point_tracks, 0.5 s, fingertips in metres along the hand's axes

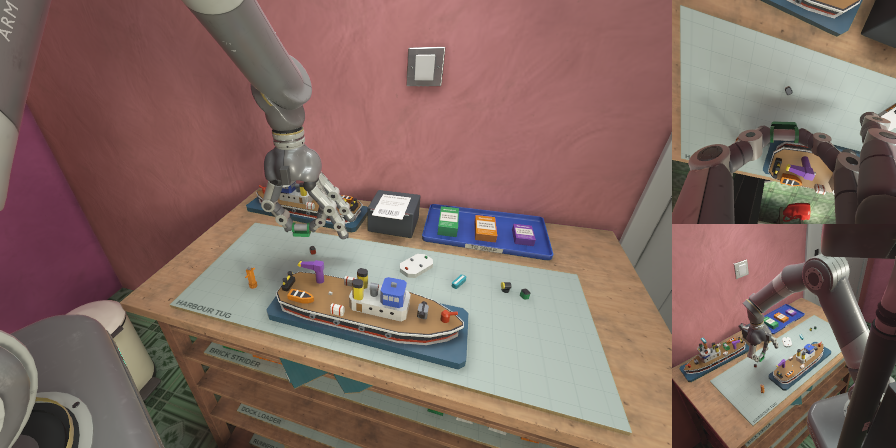R -76 -3 729, 6 84 53, 99 1 -13, 30, tips 0 -28 175, 30 105 172, 0 26 177, -30 95 176. Base. Camera 505, -5 -85 -53
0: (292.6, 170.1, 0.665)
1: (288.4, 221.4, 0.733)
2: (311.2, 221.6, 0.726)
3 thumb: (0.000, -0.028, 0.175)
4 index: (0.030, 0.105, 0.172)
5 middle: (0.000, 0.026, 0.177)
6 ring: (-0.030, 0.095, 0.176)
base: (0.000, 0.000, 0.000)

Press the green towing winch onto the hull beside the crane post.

0: (305.1, 178.0, 0.598)
1: (303.7, 236.9, 0.655)
2: (319.4, 230.5, 0.670)
3 thumb: (0.000, 0.002, 0.162)
5 middle: (0.000, -0.020, 0.154)
